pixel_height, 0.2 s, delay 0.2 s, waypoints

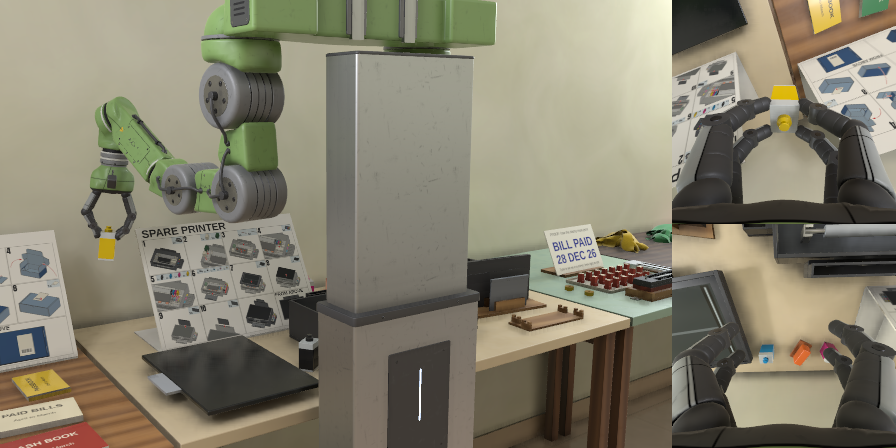R 120 349 1933, 0 100 0, -83 0 -56, 99, tips 19 -58 146, 18 58 146, -18 57 147, -18 -57 146. L -504 293 1577, -12 99 -2, -96 -12 -24, 27, tips 18 22 146, 18 -21 146, -18 -21 146, -18 22 146. Base. Camera 567, 0 17 99, 100 0 0

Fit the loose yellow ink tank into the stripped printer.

R379228218500499500499t500499500i500500500m500500500r500500500 L099263218503476494485t500485494i500523491m500522491r500478491 B500500500
